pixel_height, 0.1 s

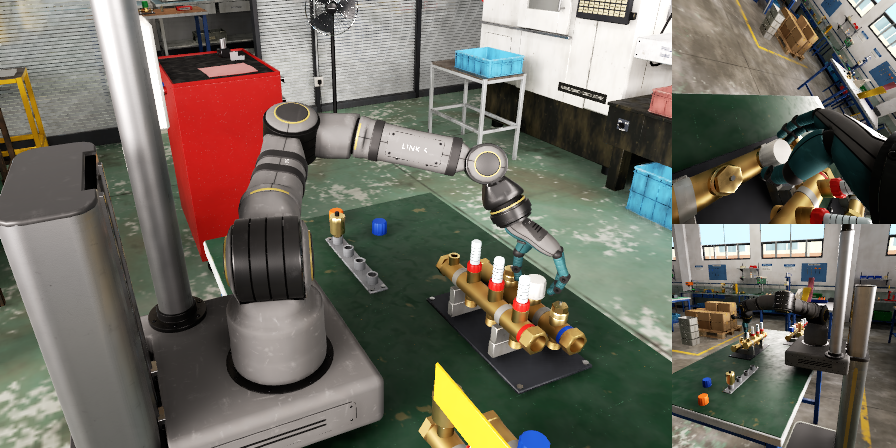R 313 516 769, -2 100 1, 79 2 -62, 44, tips 13 11 105, 20 68 106, 5 68 106. Base. Camera 620, -2 46 89, 100 4 0

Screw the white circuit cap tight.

R535281104500436499499t500500500i500500500m500501500 B500500500
